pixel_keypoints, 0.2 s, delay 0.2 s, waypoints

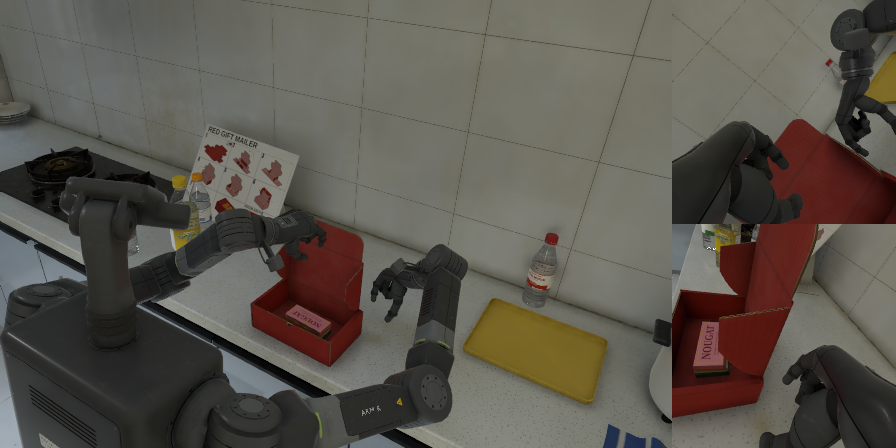R 108 197 1240, -36 85 39, -38 -51 77, 40, tips 15 9 124, 15 84 125, 6 44 74, -10 40 66, -22 39 59. L -54 57 1163, 26 51 82, -77 62 -15, 18, tips 15 -24 124, 15 -70 125, 6 -43 74, -10 -40 66, -22 -39 59. Base. Camera 1702, 4 -86 -51

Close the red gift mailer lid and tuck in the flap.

R548562523535635519522610523t500500500i500502501m500500500r500500500l500500500 L486457502494512498503503498t500495499i500505499m500500500r500499500l501500499 B500500500
